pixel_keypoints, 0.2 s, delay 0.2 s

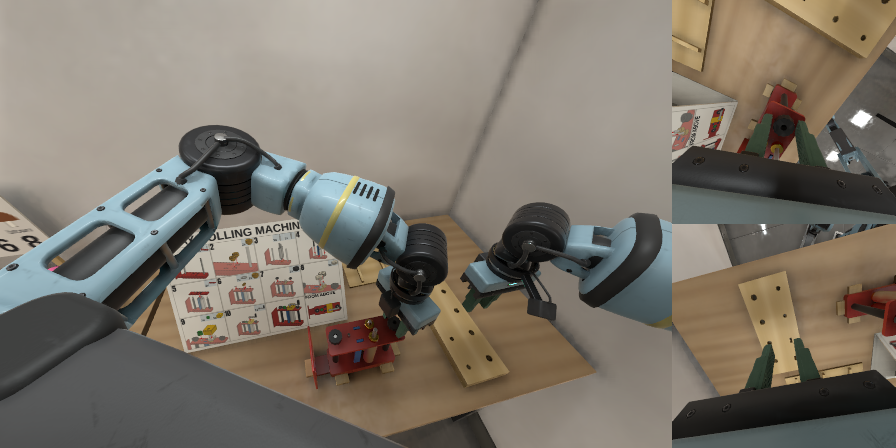R 297 168 473, -1 75 66, -98 14 -17, 28. L 122 203 465, -2 76 65, 44 59 -68, 34. Base. Camera 617, 0 -76 -65

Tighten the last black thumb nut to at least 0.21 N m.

R667564500 L569595501571649529545640472
